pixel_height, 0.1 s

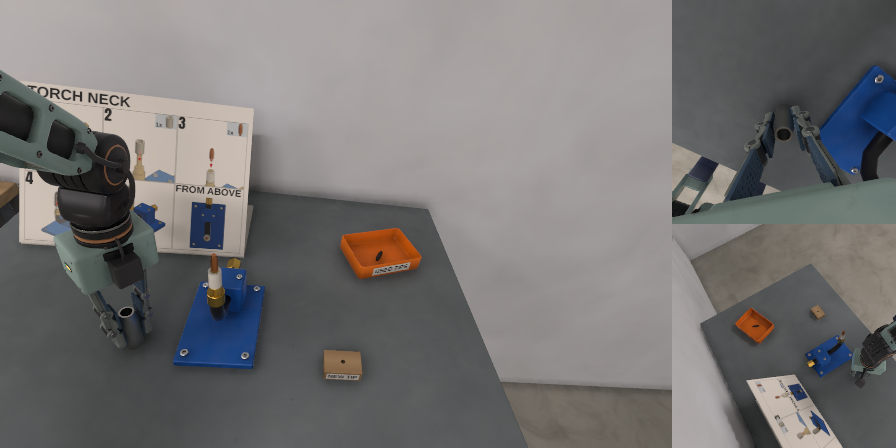R -240 503 366, 0 100 -1, 64 0 77, 25. Camera 544, 9 59 81, 99 -15 0

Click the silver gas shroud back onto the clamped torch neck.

R129323046500500500475
